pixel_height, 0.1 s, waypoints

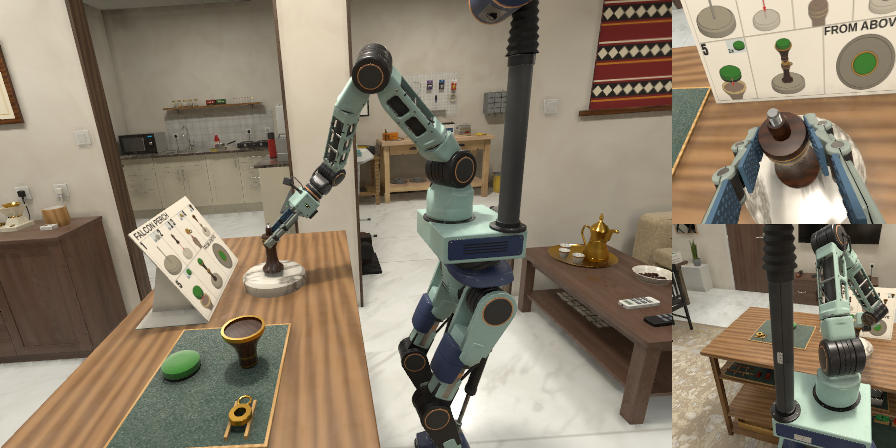R -229 371 1071, -73 65 -23, -31 0 95, 48. Camera 525, -2 30 95, 100 6 0

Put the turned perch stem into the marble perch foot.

R269239149501500498487
